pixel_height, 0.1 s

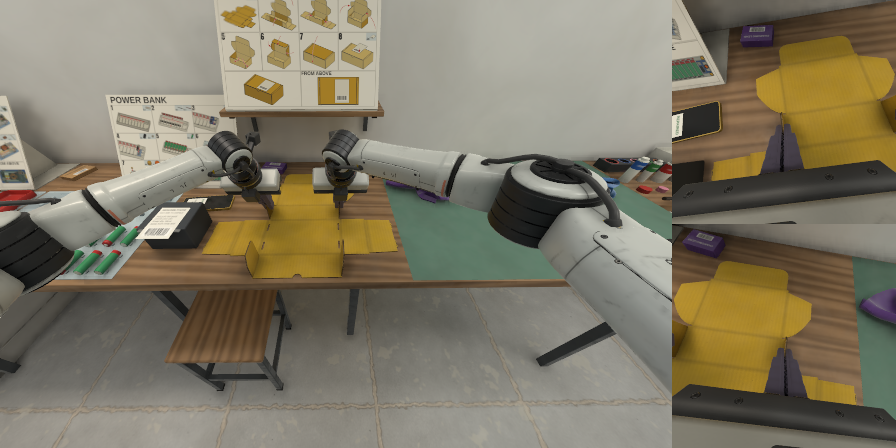R 9 412 535, -1 86 50, 100 0 2, 2. L -201 414 531, -1 87 50, 100 0 1, 2. Base. Head 0 43. Camera 456, 0 68 73, 100 0 0

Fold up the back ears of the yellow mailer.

R342203041500500500498 L272204041500500500498 B500500500
